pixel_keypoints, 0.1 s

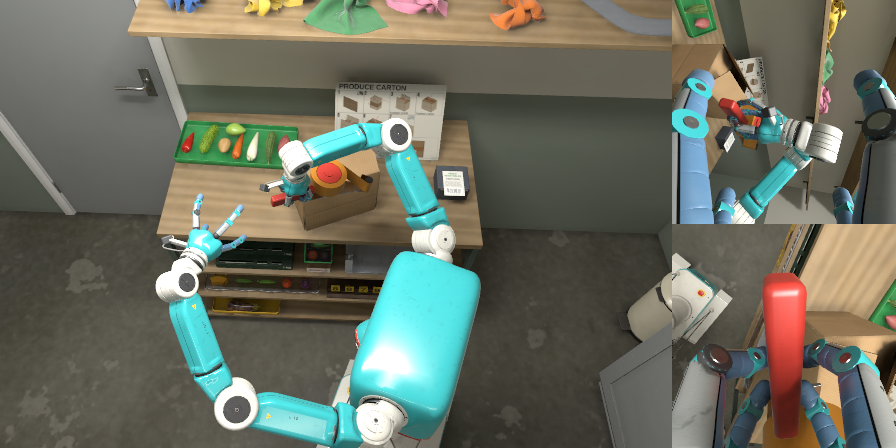R -120 -83 1509, -9 38 92, 39 -84 38, 28, tips 0 -20 122, 20 0 121, 0 21 122, -21 0 122. L -277 -13 1268, 30 -68 67, -63 -67 -39, 126, tips 0 73 123, 73 0 123, 0 -72 123, -72 0 123. Base. Camera 1642, 0 -54 -84

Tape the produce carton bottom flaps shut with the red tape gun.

R459427499455463501460449497t500528483i462502472m499459462r541501460 L362543500t500500500i499500500m500500500r500500500 B500500500
